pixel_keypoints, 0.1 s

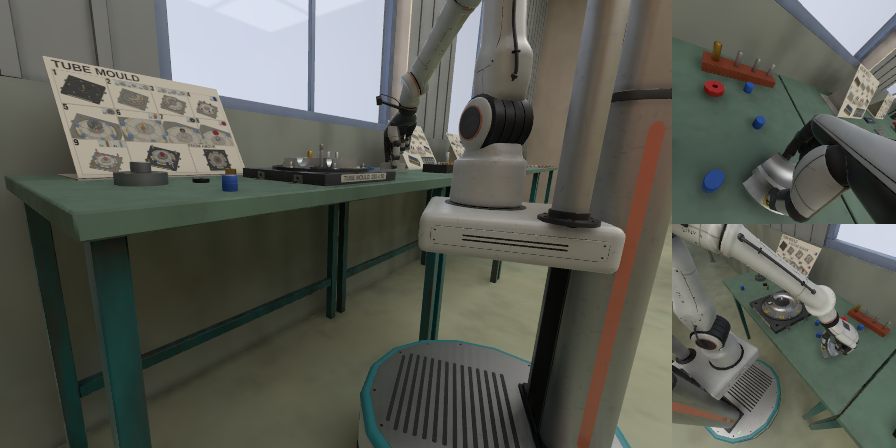R 213 -235 1208, -3 98 21, -11 -21 97, 28, tips 21 32 176, 22 102 178, 9 61 101, -14 57 90, -30 56 81. Base. Camera 888, 3 -98 -21

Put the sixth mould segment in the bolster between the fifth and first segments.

R549340471549391478546390466t503535490i504465490m500500495r500500496l501501497 B500500500
